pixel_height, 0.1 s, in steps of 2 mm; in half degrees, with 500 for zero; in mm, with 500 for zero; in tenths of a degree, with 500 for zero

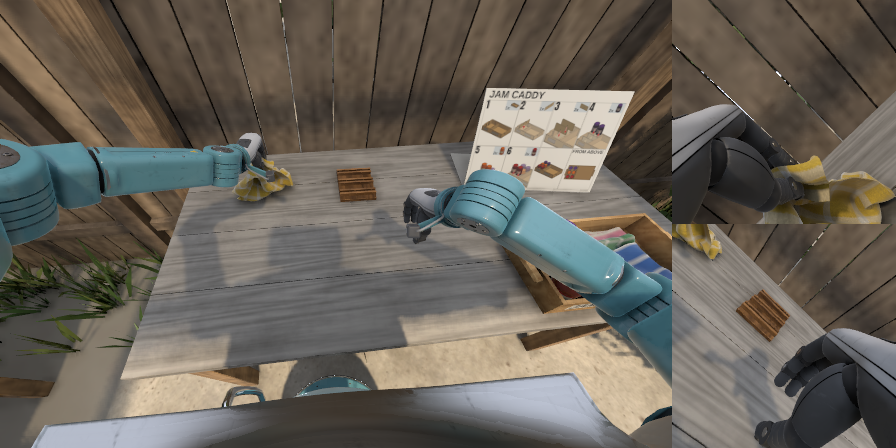R 171 432 315, 0 100 0, -9 0 100, 40, tips 15 20 124, 21 74 125, 4 74 125. L -213 446 562, 0 90 44, 0 44 -90, 0, tips 14 -37 125, 21 -49 125, 3 -49 125. Base. Camera 1394, 0 80 60, 100 0 0

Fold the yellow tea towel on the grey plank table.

R411227481501502508501t500500500i500500500m500500500 L258152494498499500500t505465482i496524487m503510494
